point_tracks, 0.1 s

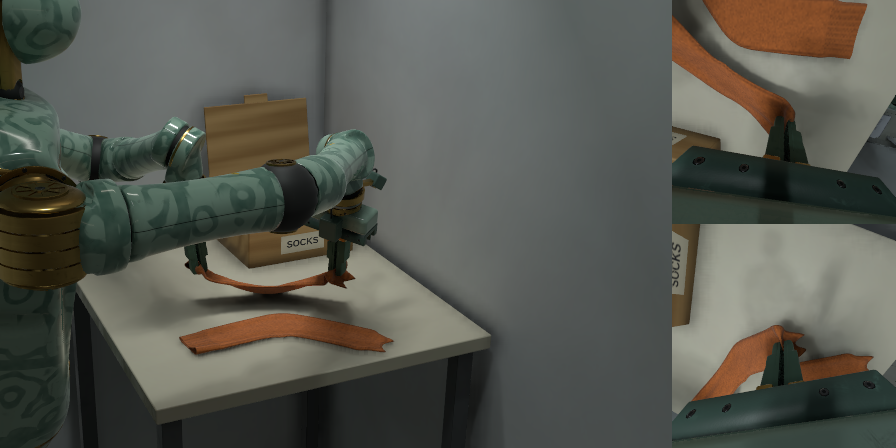R 2 70 1635, -6 84 55, 87 31 -38, 3. L -228 67 1626, 9 91 41, -89 26 -37, 3. Base. Camera 723, 3 -93 -35
0: (340.8, 204.0, 1.569)
1: (330.3, 262.9, 1.639)
2: (342.4, 267.3, 1.630)
10: (186.2, 197.1, 1.577)
11: (190.5, 265.7, 1.622)
12: (203.8, 261.9, 1.631)
base: (0.000, 0.000, 0.000)

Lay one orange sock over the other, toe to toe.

0: (341.3, 202.5, 1.566)
1: (330.7, 261.5, 1.636)
2: (341.3, 265.5, 1.628)
10: (185.6, 195.4, 1.575)
11: (190.4, 264.1, 1.620)
12: (203.8, 260.2, 1.628)
